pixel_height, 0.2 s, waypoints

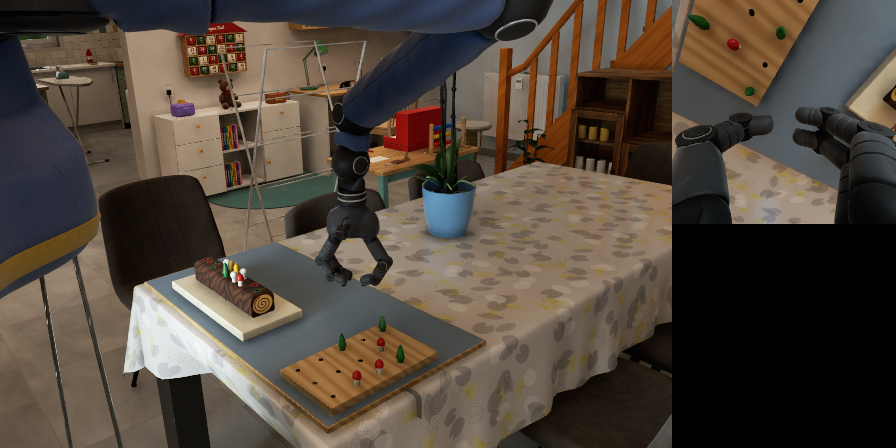R 17 546 1158, 0 100 0, -93 0 38, 23, tips 0 -24 159, 15 22 160, -15 22 160. Camera 670, -1 34 94, 100 4 0

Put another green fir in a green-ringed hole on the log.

R381304084500502499501t500499500i500500501m500500500
